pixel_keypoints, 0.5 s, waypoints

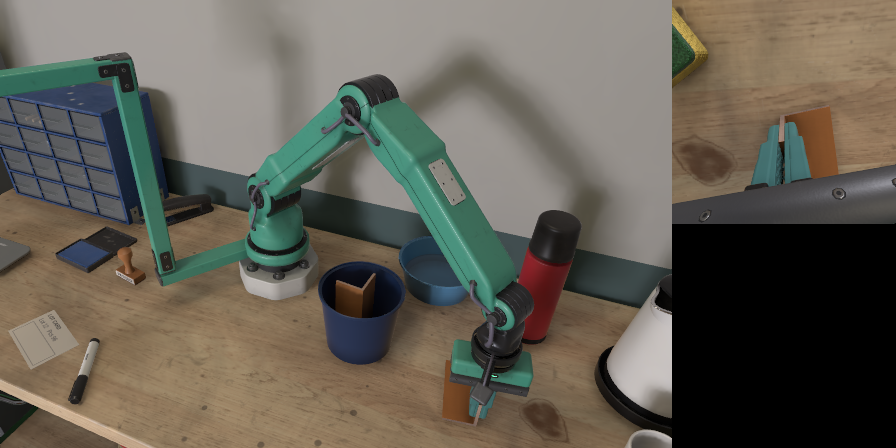R 227 293 786, -2 83 56, -97 -14 18, 4. Camera 712, 1 -83 -55

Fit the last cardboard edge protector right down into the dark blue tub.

R675565403681673389667675386
